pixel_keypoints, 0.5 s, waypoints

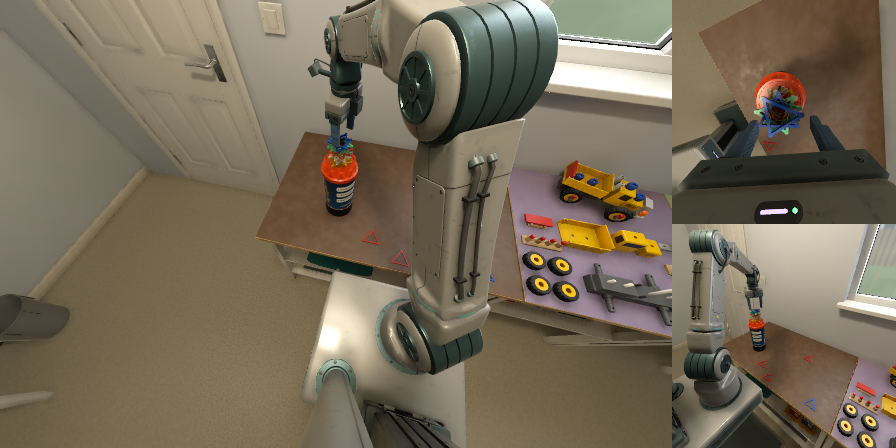R 21 -259 639, 1 48 88, 50 -76 42, 73. Base. Camera 1538, 0 -48 -87

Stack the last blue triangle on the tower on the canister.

R565333441543406454568383440 B500500500
